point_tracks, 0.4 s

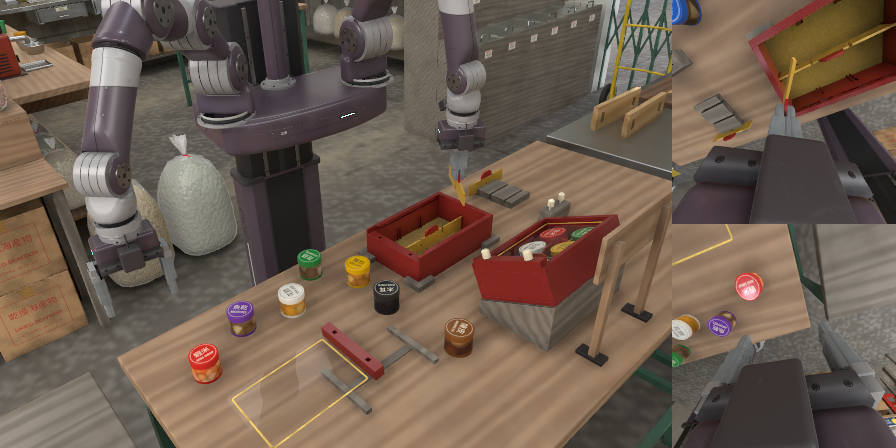R -324 118 925, 7 85 52, -85 32 -42, 94. L 277 -117 1270, 5 83 56, -100 7 -3, 3. Base. Camera 731, -7 -85 -52
0: (120.8, 233.5, 0.862)
1: (173.5, 281.6, 0.949)
2: (105.1, 307.4, 0.901)
10: (460.8, 123.0, 1.203)
11: (451.6, 172.2, 1.269)
12: (461.6, 171.5, 1.270)
base: (0.000, 0.000, 0.000)

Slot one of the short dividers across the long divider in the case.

0: (120.7, 233.8, 0.862)
1: (173.4, 281.8, 0.948)
2: (105.0, 307.7, 0.901)
10: (433.0, 140.5, 1.137)
11: (424.8, 192.1, 1.201)
12: (432.1, 189.4, 1.209)
